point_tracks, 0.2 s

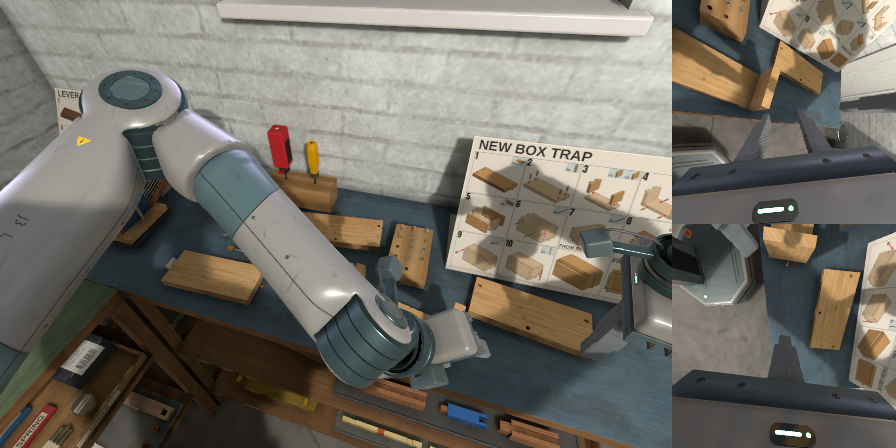R 365 177 472, 4 71 70, 49 -62 61, 0. L 187 193 496, 62 34 70, 77 -44 -47, 50. Base. Camera 636, -4 -71 -70
0: (644.6, 301.7, 0.388)
1: (592.5, 354.0, 0.466)
2: (592.9, 342.0, 0.478)
10: (425.8, 346.3, 0.412)
11: (483.8, 346.6, 0.480)
12: (439.1, 358.5, 0.513)
base: (0.000, 0.000, 0.000)

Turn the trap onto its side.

0: (644.7, 302.0, 0.388)
1: (592.6, 354.2, 0.466)
2: (592.9, 342.1, 0.478)
10: (432.3, 357.7, 0.408)
11: (479.5, 350.7, 0.488)
12: (431.4, 346.6, 0.524)
